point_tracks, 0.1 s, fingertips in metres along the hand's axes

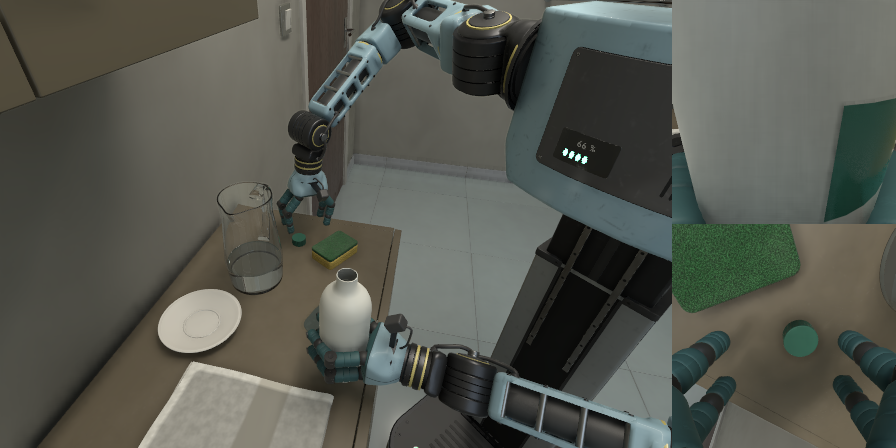R -71 -10 880, -8 81 58, -89 20 -41, 73, tips 19 -45 131, 19 45 131, -19 45 131, -19 -45 131. L -27 168 569, -93 -23 28, 36 -56 75, 18, tips 19 17 127, 19 -17 128, -19 -18 128, -19 16 127. Camera 582, 1 -80 -60
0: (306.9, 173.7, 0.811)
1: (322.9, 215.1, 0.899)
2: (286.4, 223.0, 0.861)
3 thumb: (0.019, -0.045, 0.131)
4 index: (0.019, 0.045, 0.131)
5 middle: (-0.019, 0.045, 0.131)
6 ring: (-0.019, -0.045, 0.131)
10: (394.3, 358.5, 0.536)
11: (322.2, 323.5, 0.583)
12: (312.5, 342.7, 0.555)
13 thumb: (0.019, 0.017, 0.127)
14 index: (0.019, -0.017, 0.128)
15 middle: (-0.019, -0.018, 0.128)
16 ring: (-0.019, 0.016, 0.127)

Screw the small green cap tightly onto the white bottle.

0: (307.0, 173.7, 0.811)
1: (323.0, 215.0, 0.900)
2: (286.5, 222.9, 0.861)
5 middle: (-0.019, 0.046, 0.131)
10: (394.2, 358.1, 0.536)
11: (320.2, 326.9, 0.578)
12: (314.3, 338.6, 0.561)
13 thumb: (0.019, -0.006, 0.118)
14 index: (0.019, 0.019, 0.106)
15 middle: (-0.019, 0.016, 0.110)
16 ring: (-0.019, -0.018, 0.107)
